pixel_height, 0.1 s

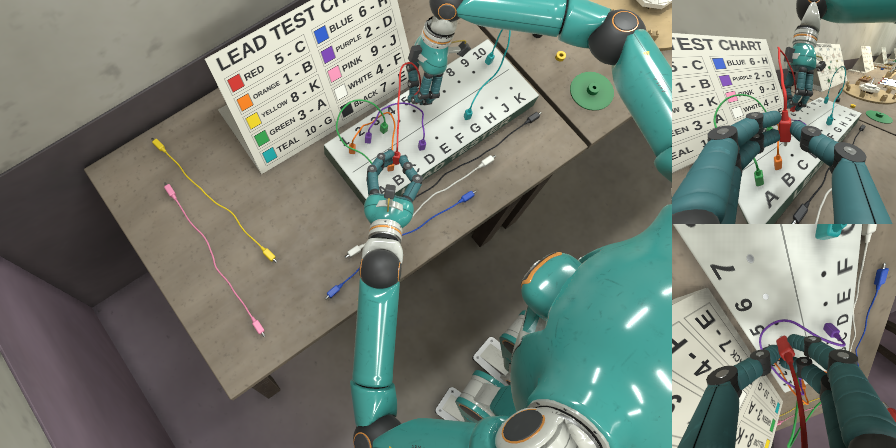R 163 1236 702, -17 94 -29, 35 -21 -91, 1, tips 0 -11 145, 12 12 148, -12 2 144. L 108 1168 520, 15 19 97, 99 0 -16, 9, tips 0 15 145, 12 -11 146, -12 -11 146. Base. Camera 1351, 0 95 32, 100 0 0

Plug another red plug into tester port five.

R415098098500500500499t500509496i500484492m500499500 L392163166500494500491t500491497i500507497m500506498
